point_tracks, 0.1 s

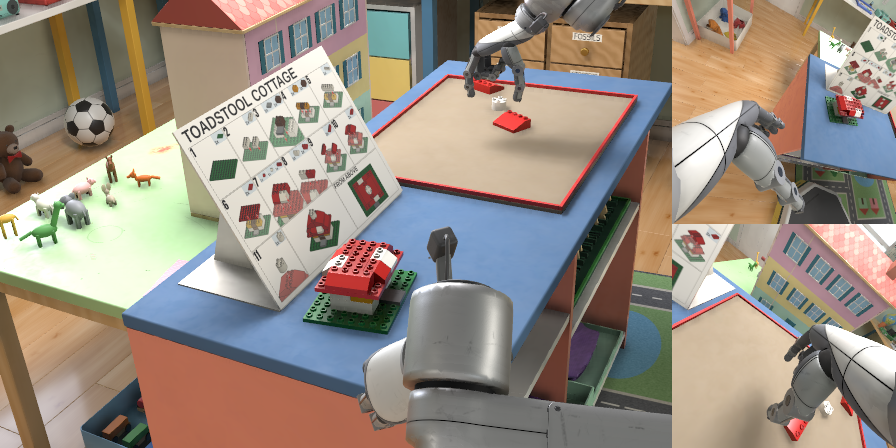R 306 -254 1684, 6 88 47, -87 -18 45, 50, tips 11 5 133, 16 97 135, 7 47 80, -11 43 71. L 105 144 854, 53 16 84, 81 -40 -43, 104, tips 9 10 133, 25 -112 135, 6 -113 135, -11 -113 131. Base. Camera 716, -7 -88 -48
0: (494.0, 31.4, 1.627)
1: (510.1, 94.2, 1.668)
2: (475.5, 90.2, 1.700)
3: (0.011, 0.005, 0.133)
4: (0.016, 0.097, 0.135)
5: (0.007, 0.047, 0.080)
6: (-0.011, 0.043, 0.071)
10: (383.2, 367.4, 0.754)
11: (497.2, 348.2, 0.828)
12: (389.0, 389.2, 0.881)
13: (0.009, 0.010, 0.133)
14: (0.025, -0.112, 0.135)
15: (0.006, -0.113, 0.135)
16: (-0.011, -0.113, 0.131)
base: (0.000, 0.000, 0.000)

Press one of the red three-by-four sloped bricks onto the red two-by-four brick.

0: (505.5, 27.6, 1.673)
1: (518.9, 90.1, 1.708)
2: (489.5, 83.2, 1.753)
3: (0.011, 0.005, 0.134)
5: (0.007, 0.047, 0.081)
6: (-0.011, 0.044, 0.070)
10: (382.9, 367.0, 0.754)
11: (497.0, 347.9, 0.828)
12: (388.9, 388.9, 0.881)
